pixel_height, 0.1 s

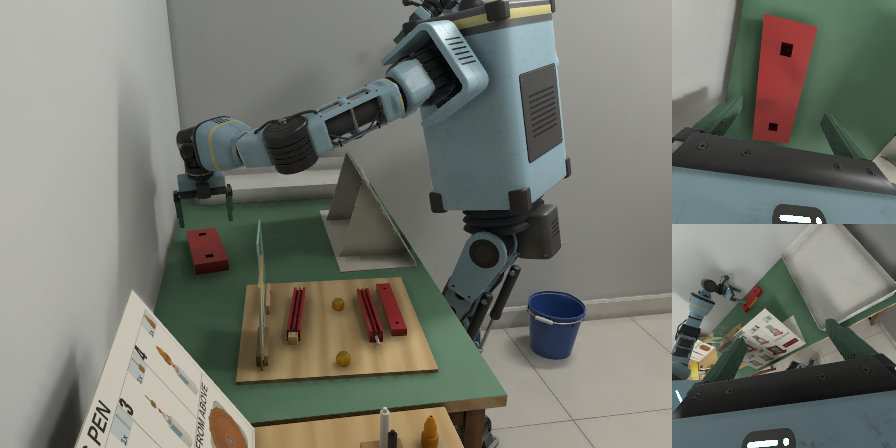R 187 186 1881, -68 68 -27, 7 43 90, 110. L -333 551 1390, 0 99 11, 96 -3 28, 110. Base. Camera 652, 0 38 93, 100 1 0

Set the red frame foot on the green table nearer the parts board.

R397046466 L205227078496495500500 B500500500
